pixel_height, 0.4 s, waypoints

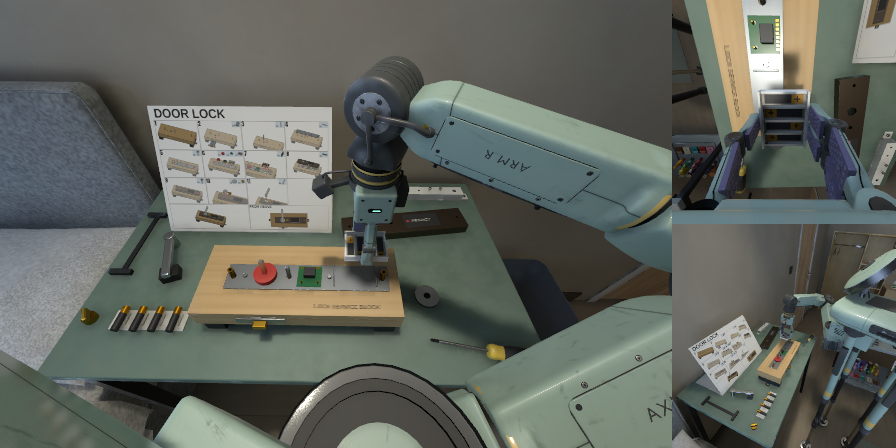R 53 368 290, 1 100 2, 3 -2 100, 56. Base. Head 22 48. Camera 536, 0 74 67, 100 0 0

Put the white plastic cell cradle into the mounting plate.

R355264133499499501491 B500500500 E499500
